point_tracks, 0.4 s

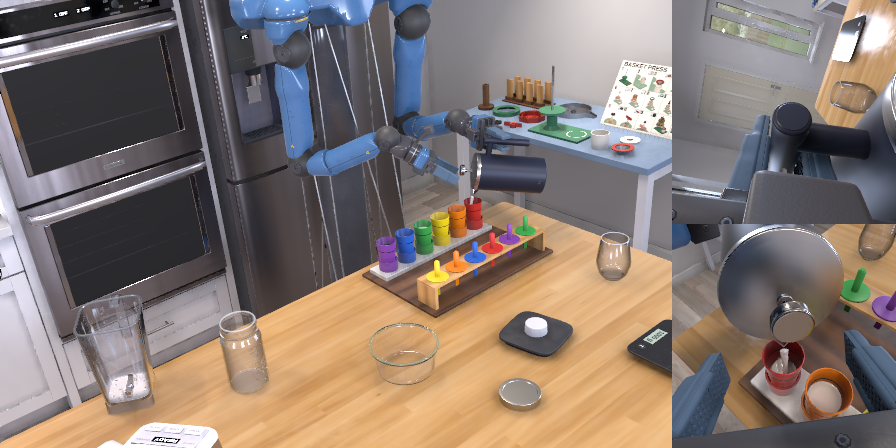R 347 -145 2134, 88 48 3, -14 31 -94, 94. L 478 -233 2060, 45 39 -80, 1 90 44, 24. Base. Camera 1049, -11 -89 -44
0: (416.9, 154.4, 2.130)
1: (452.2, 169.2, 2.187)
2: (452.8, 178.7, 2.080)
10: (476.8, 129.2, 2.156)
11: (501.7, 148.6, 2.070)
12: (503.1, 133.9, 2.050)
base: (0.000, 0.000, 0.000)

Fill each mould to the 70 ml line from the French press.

0: (416.6, 154.3, 2.131)
1: (451.8, 169.0, 2.188)
2: (452.5, 178.4, 2.081)
10: (475.4, 128.4, 2.156)
11: (501.3, 143.4, 2.065)
12: (501.9, 136.8, 2.056)
